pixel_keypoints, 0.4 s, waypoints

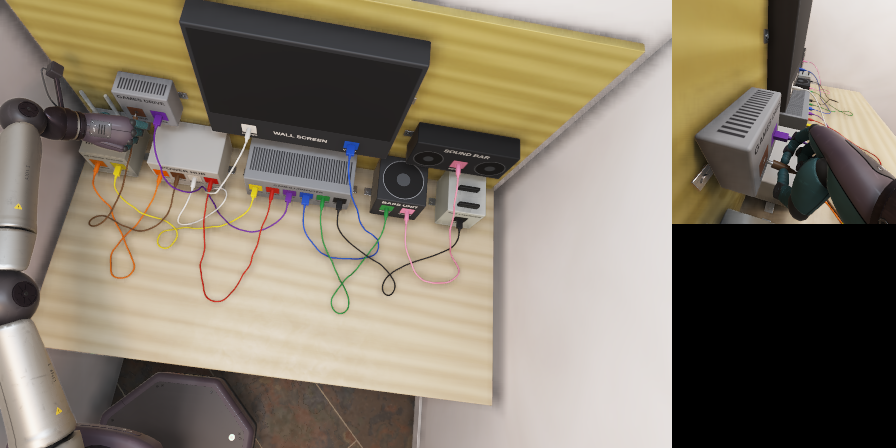R -469 -231 1039, 7 -19 98, 98 21 -3, 0, tips 17 35 106, 20 55 108, 6 45 62, -10 43 55, -22 42 50. Base. Camera 1158, 11 -31 -94

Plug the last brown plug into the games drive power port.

R272349501296349501307353501t501508496i500492496m500501501r500500500l500500500 B500500500
